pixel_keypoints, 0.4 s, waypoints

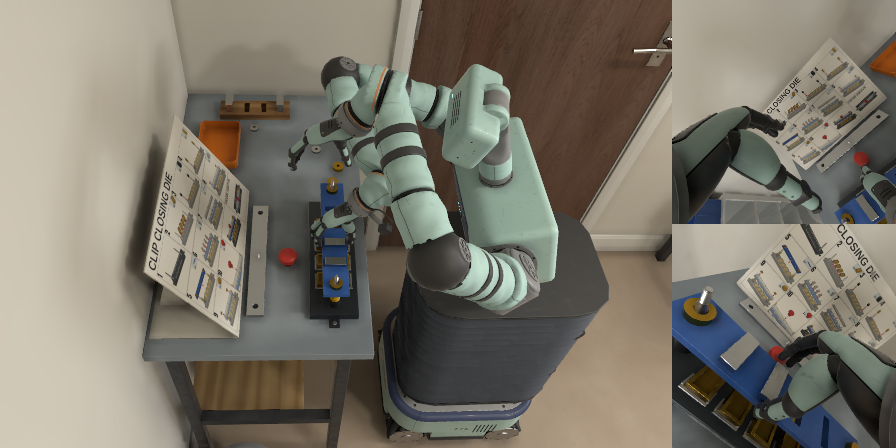R -4 37 1348, -5 62 78, -100 -1 -6, 59, tips 13 3 105, 20 74 106, 5 75 105. L -27 -114 1106, -5 61 79, 100 0 6, 81, tips 13 10 103, 18 -89 104, 3 -90 105. Base. Camera 1195, 5 -61 -79

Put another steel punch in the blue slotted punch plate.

R500460486510513486485512487t500512500i500488500m500487500 L486333500 B500500500
